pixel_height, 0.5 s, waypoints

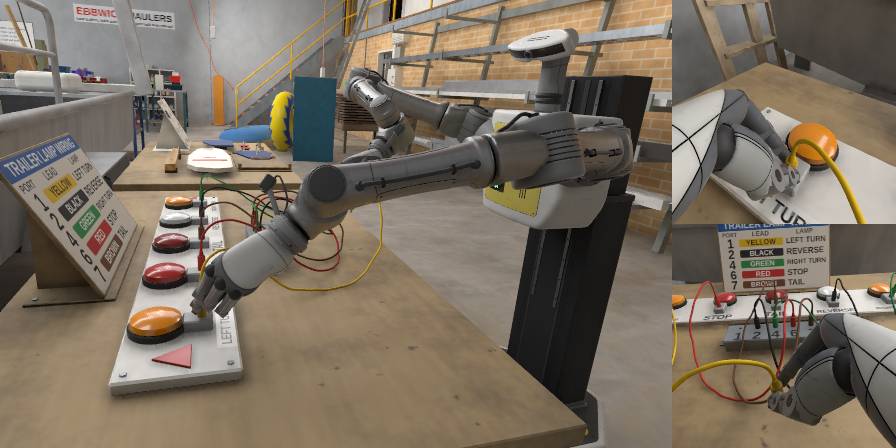R 52 253 1064, -3 80 -60, -100 0 4, 2, tips 16 37 134, 17 63 135, 7 48 68, -11 46 60. L -178 313 601, -55 80 24, 40 0 91, 0, tips 17 -39 134, 17 -62 136, 7 -48 67, -11 -47 60. Base. Camera 370, 1 29 96, 100 -5 0

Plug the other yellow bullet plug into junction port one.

R341195130500503500498t500509498i501493498m500500500r500499500 L203303056500500499501t500501500i500500500m500500500r500501500
